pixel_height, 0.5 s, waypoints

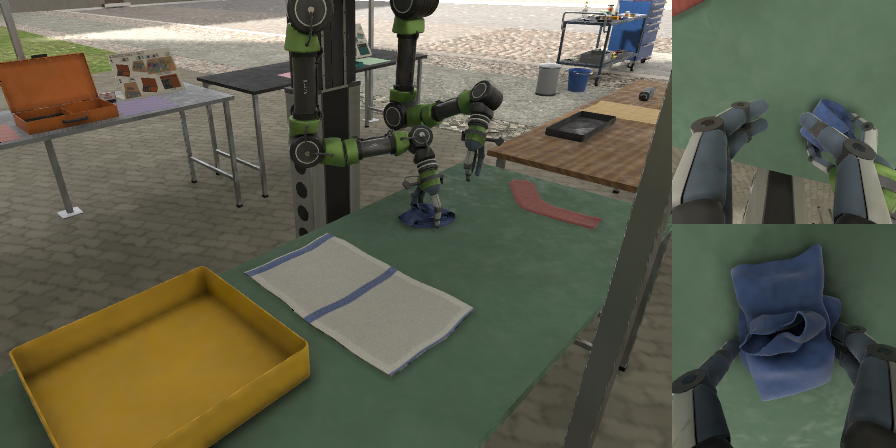R 266 689 1344, 0 100 0, -36 0 93, 95, tips 0 -57 146, 12 55 147, -12 55 147. L 408 574 1401, 0 100 0, -52 0 -86, 34, tips 0 26 146, 12 -25 147, -12 -25 147. Base. Camera 705, -1 47 88, 100 3 0

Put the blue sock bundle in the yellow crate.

R426214016500500500472t500517499i500485500m500485500 L471172131t500500500i500499500m500499500 B500500500
